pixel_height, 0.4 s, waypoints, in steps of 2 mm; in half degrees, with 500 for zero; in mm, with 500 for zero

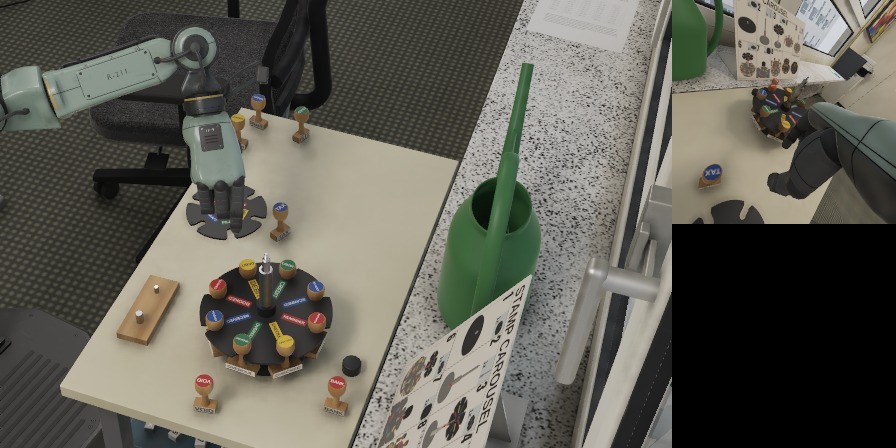R -114 1182 1232, 8 100 0, 17 -1 -99, 30, tips 19 22 148, 19 90 150, 8 52 89, -13 48 80. Camera 2032, 3 70 71, 100 -4 0

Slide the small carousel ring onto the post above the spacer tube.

R226187393500496510501t500499500i500500500m500500500r500500500
